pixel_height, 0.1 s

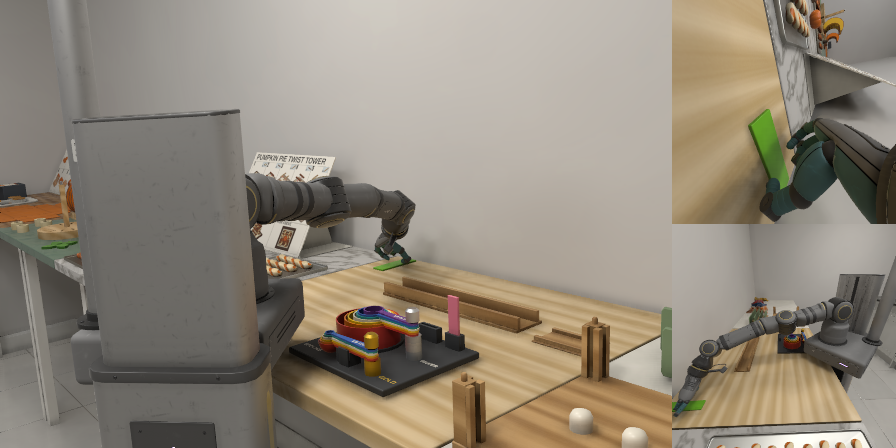R 129 436 1712, 42 84 35, -64 0 77, 30, tips 13 10 91, 13 68 92, 5 37 62. Base. Camera 444, -1 19 98, 100 6 0

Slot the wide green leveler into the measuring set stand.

R396264000500500500501t500500501i500500500m500500500 B500500500
